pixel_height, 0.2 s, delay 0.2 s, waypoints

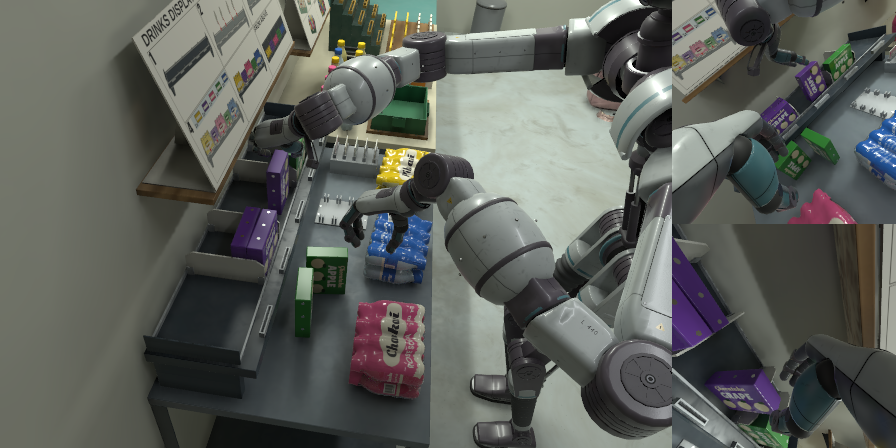R -103 765 1126, 10 79 61, -99 0 16, 52, tips 21 22 153, 30 94 154, 6 94 154. L 123 784 827, -1 100 -2, 92 0 -39, 52, tips 21 -21 153, 30 -94 155, 6 -94 155. Base. Camera 1089, 3 67 74, 100 -5 0

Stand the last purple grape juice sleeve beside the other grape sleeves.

R274157307500499500499t500500500i500500500m500499500 L374239306500500500499t500500500i500500500 B500500500
